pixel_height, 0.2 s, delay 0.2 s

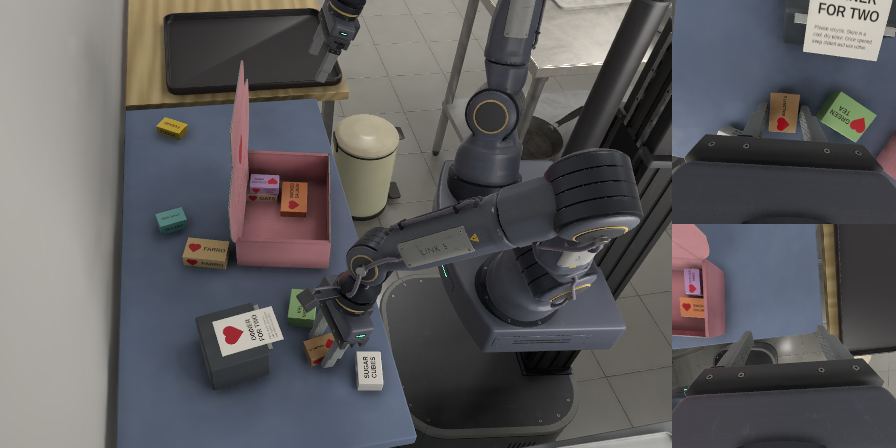R 16 752 1141, -34 94 -6, -16 0 99, 91. L 43 908 545, -29 95 -12, -39 0 92, 46. Base. Camera 926, 5 74 67, 100 -7 0

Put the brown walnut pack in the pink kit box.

R317061173 L322345018500500500494 B500500500
